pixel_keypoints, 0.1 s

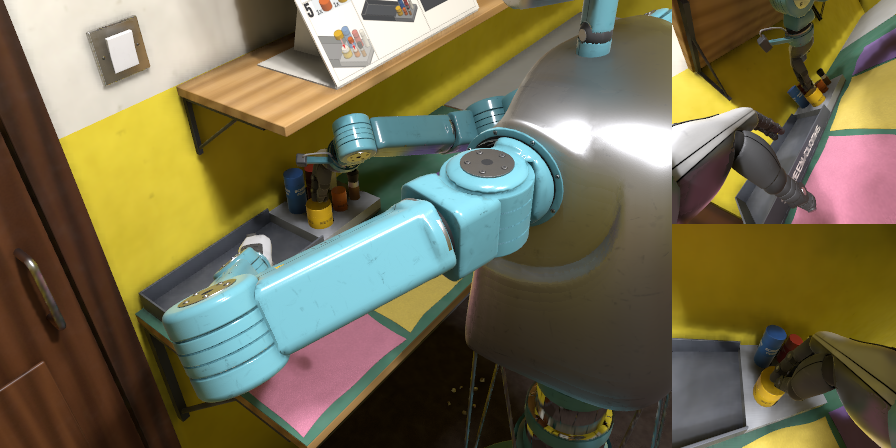R -32 -55 1268, -18 80 58, -13 -60 79, 0, tips 14 47 122, 24 49 125, 4 50 123. L -118 95 1072, 4 55 83, 20 81 -55, 96, tips 15 8 124, 21 -104 125, 4 -105 125. Base. Camera 813, -9 -80 -60

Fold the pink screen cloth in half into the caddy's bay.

R498389484490473483488461488t499489502i499508502m499507503 L419542494437642492422562491t500492502i500505502m500503501 B500500500
